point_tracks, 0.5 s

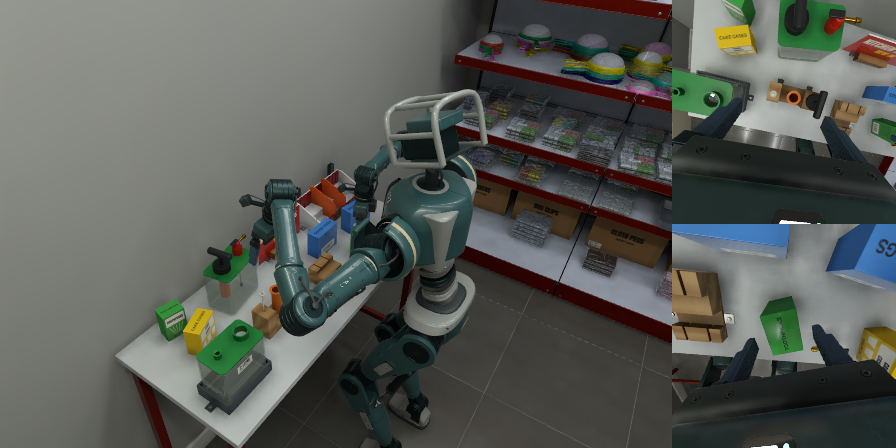R 92 7 1735, -2 80 60, 26 -57 78, 76. L -184 65 1313, -24 68 69, 54 -50 68, 110. Base. Camera 1170, 3 -80 -60
0: (362.7, 197.0, 1.664)
1: (357.8, 233.0, 1.698)
2: (363.7, 217.5, 1.773)
10: (273.5, 216.4, 1.231)
11: (281.4, 234.9, 1.358)
12: (250.9, 260.5, 1.269)
base: (0.000, 0.000, 0.000)

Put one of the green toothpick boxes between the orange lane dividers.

0: (362.5, 200.3, 1.672)
1: (357.6, 236.0, 1.706)
2: (363.5, 220.4, 1.781)
